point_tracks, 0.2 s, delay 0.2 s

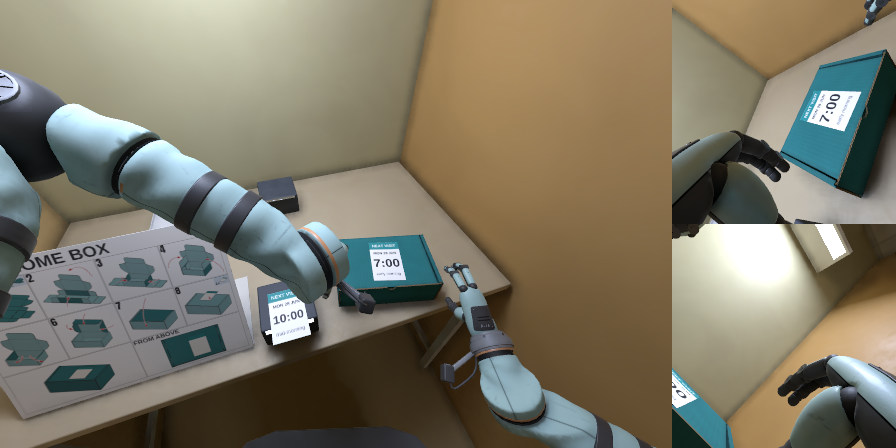R 236 127 534, -7 -21 98, -4 -98 -21, 58, tips 12 4 104, 18 74 105, 3 75 105. L -7 100 484, -10 68 73, -30 68 -67, 58, tips 12 -4 105, 18 -75 105, 4 -75 105. Base. Head -2 40. Camera 1402, 0 -70 -71
0: (485.8, 317.2, 0.417)
1: (447.9, 301.5, 0.542)
2: (449.8, 266.8, 0.525)
3: (0.012, 0.004, 0.104)
4: (0.018, 0.074, 0.105)
5: (0.003, 0.075, 0.105)
10: (338.4, 235.1, 0.397)
11: (324.6, 294.1, 0.458)
12: (337.4, 260.1, 0.510)
13: (0.012, -0.004, 0.105)
14: (0.018, -0.075, 0.105)
15: (0.004, -0.075, 0.105)
base: (0.000, 0.000, 0.000)
head: (-0.034, 0.695)

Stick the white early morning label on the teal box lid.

done
